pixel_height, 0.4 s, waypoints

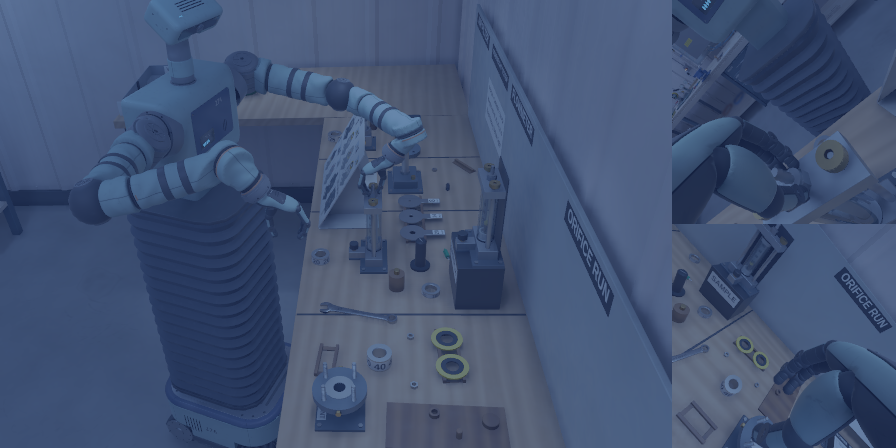R -135 766 1098, 0 100 0, 100 0 -4, 40, tips 12 13 104, 20 65 105, 5 66 105. L 64 918 1503, 0 100 0, 99 0 12, 16, tips 14 -25 105, 20 -53 105, 6 -54 105. Base. Camera 1148, -2 56 83, 100 4 0

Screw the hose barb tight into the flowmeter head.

R286232382500500500501t500498500i501500500m500500500 L372188238500452500505t500503500i500497500m500497500 B500500500
